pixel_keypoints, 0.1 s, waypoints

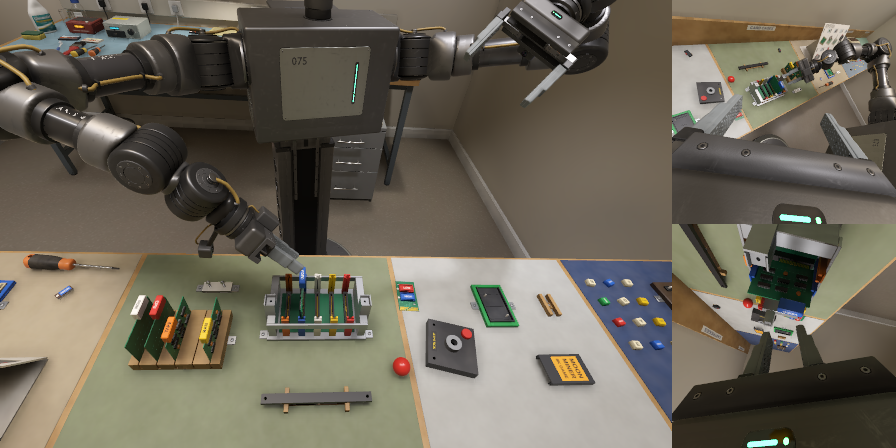R -81 70 589, 66 57 49, -30 -40 87, 34. L 266 -242 503, -70 71 4, -70 -70 15, 110. Base. Camera 639, 7 -70 -71

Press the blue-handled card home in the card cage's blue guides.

R418490496464562506454550495 L716194499 B500500500
